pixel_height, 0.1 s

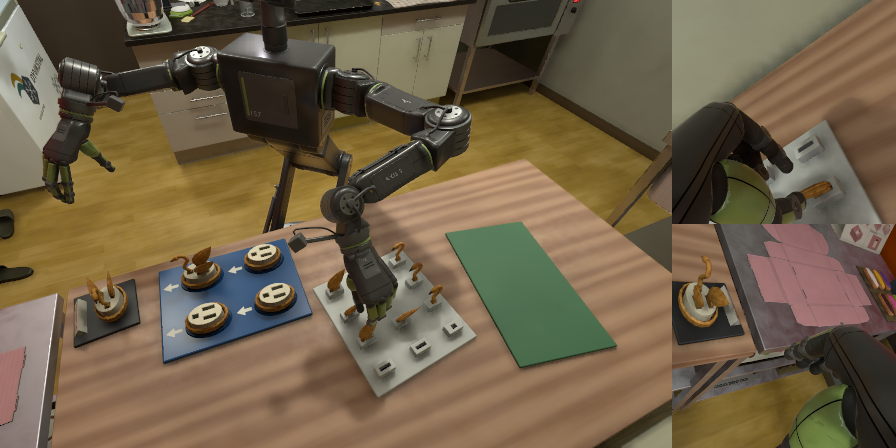R -551 531 615, 0 100 -1, -38 -1 -92, 96, tips 15 -12 123, 21 106 124, 4 106 125, -13 107 122, -28 104 102. L 67 623 340, 5 99 -10, -50 11 86, 9, tips 15 -30 124, 16 -64 126, 6 -44 74, -10 -40 66, -21 -39 60. Base. Camera 728, 1 73 68, 100 -2 0

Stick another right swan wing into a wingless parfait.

R088181197 L368318089499501500499i500500500m500500500r500500500l500500500 B500500500
